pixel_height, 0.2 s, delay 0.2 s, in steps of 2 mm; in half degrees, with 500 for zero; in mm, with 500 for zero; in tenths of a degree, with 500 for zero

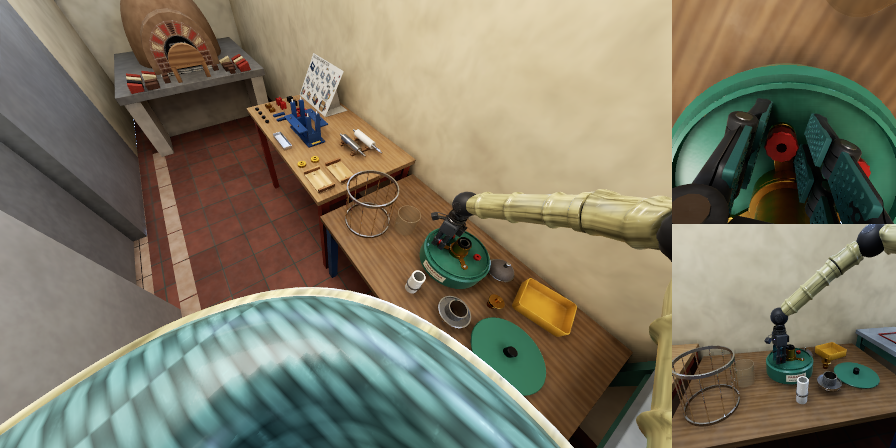R 447 802 522, -1 100 0, 72 0 69, 33. Base. Camera 1620, 0 79 61, 100 0 0

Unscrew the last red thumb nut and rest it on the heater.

R441240409499600500500 B500500500
